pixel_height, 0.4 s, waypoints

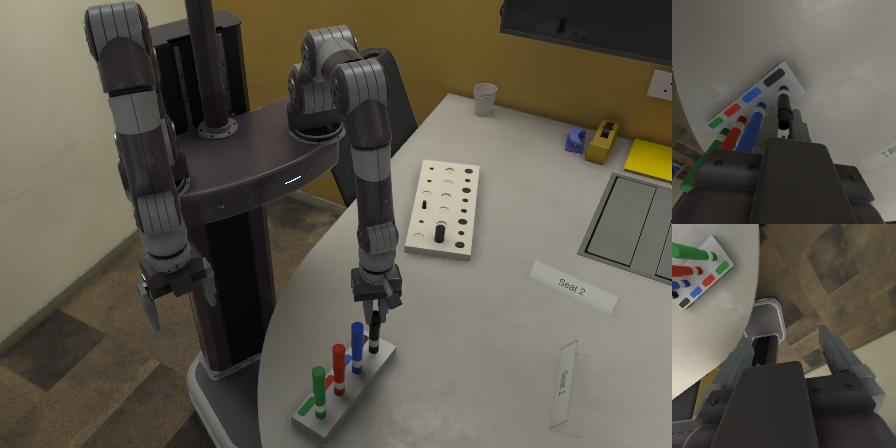R -283 866 776, 0 100 0, -84 0 -54, 94. L 66 1040 909, 0 100 0, 99 0 13, 19. Base. Camera 1184, -1 65 76, 100 1 0

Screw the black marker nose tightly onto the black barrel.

R182308318500500500500 L374314144500500500481 B500500500
